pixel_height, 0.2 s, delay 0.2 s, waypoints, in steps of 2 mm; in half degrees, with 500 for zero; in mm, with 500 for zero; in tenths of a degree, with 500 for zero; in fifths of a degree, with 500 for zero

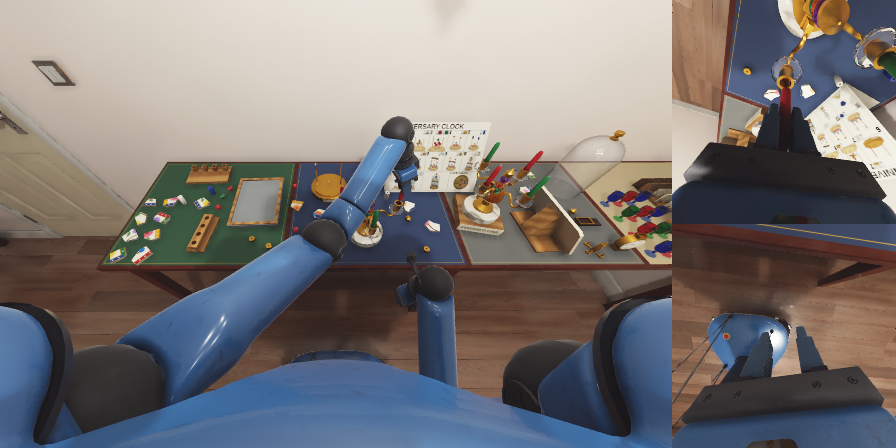R 212 690 219, 0 98 18, 95 -5 29, 35. L 222 522 518, 33 94 10, -30 0 96, 18. Base. Head -1 54. Camera 1562, 0 81 58, 100 0 0

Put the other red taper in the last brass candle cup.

R404295436 L403189516499500504494 B500500500 E504501
